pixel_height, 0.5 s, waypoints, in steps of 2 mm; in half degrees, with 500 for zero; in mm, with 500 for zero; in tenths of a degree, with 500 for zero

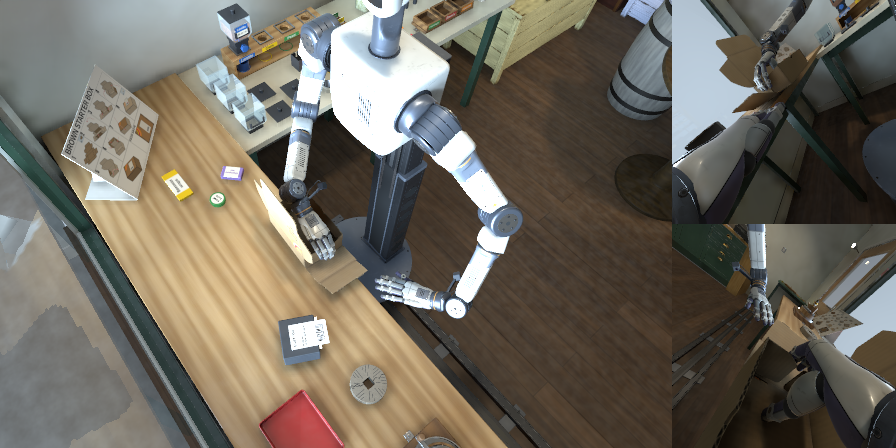R -15 1409 744, 20 94 -29, 54 -35 -76, 74, tips 18 2 127, 21 87 127, 5 95 126, -12 94 121, -27 95 107. L 245 1495 603, -42 89 17, 82 46 -34, 28, tips 56 -104 75, 26 -141 101, 5 -154 102, -18 -145 98, -40 -120 89. Base. Camera 2244, 1 86 51, 100 -2 0

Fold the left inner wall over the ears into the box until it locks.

R324246409491499493472t498523498i500492499m500494500r500496500l500499501 L399294374500500500501t500500500i500498496m500500500r500500500l499498497
